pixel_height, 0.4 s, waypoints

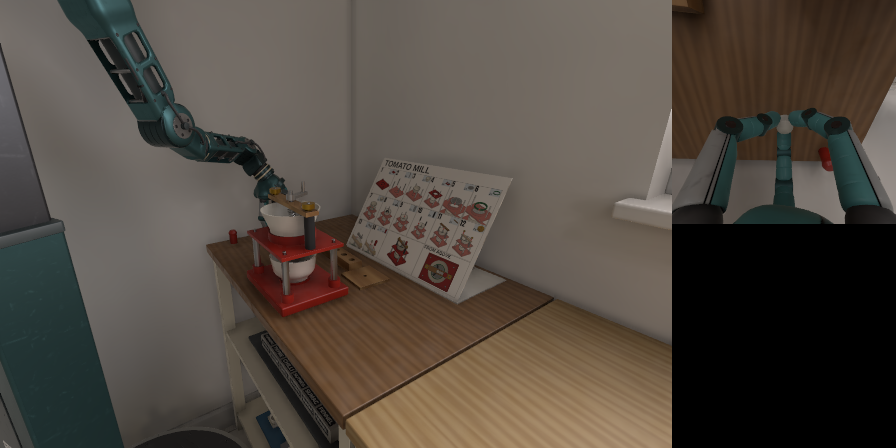R -199 348 1017, 0 100 0, -100 0 -8, 13, tips 0 -14 151, 13 8 151, -14 8 151. Base. Camera 420, 0 32 95, 100 1 0

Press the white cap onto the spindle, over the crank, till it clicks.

R283205149499504500487t500514493i481489487m520488488 B500500500
